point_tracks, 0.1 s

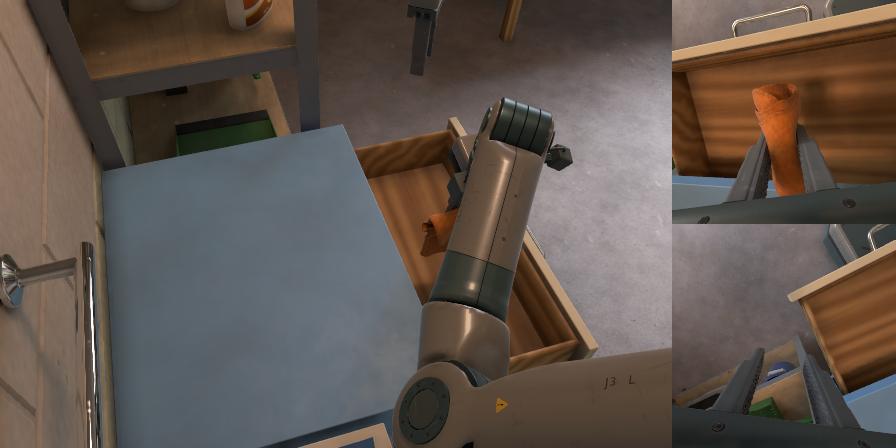R 156 -303 1069, 0 62 79, -32 75 -59, 50. L 188 3 911, -8 41 91, 28 88 -38, 29. Base. Camera 1604, 0 -62 -79
0: (429.0, -3.1, 0.974)
1: (425.0, 46.6, 1.089)
2: (416.1, 68.8, 1.048)
10: (478.5, 189.0, 0.802)
11: (461.2, 239.1, 0.901)
12: (449.7, 211.0, 0.920)
base: (0.000, 0.000, 0.000)

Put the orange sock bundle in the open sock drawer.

0: (428.9, -3.1, 0.974)
1: (425.0, 46.6, 1.089)
2: (416.0, 68.8, 1.048)
10: (480.8, 190.1, 0.807)
11: (463.1, 239.0, 0.908)
12: (451.9, 211.5, 0.926)
